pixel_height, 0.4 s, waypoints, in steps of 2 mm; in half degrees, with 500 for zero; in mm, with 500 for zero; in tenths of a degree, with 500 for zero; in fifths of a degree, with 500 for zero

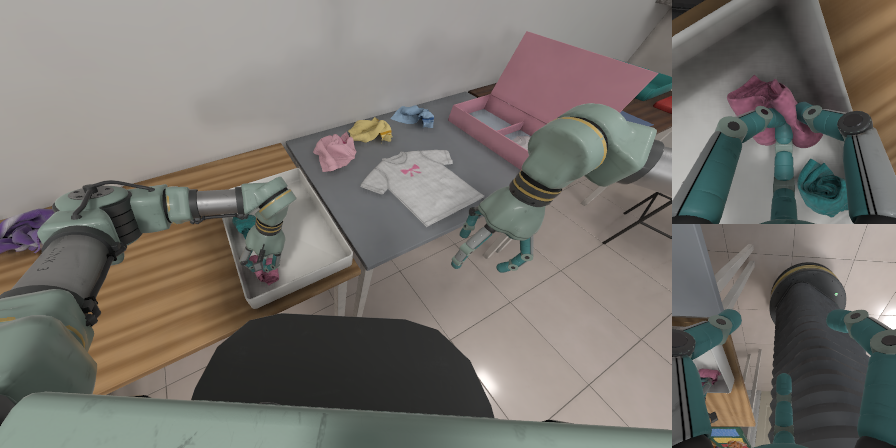R 275 426 262, -15 98 -10, 1 -10 -100, 89, tips 0 -53 147, 46 26 146, -46 26 147. L -201 604 332, -30 94 -16, -83 -33 -45, 5, tips 0 19 147, 5 -2 145, -5 -3 146. Base. Head 3 52. Camera 1426, 0 79 62, 100 0 0

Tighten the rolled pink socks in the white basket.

R474252500500500500501t500500500i500501500m500501500 L261265411500499499510t500509499i503497502m497498501 B500500500
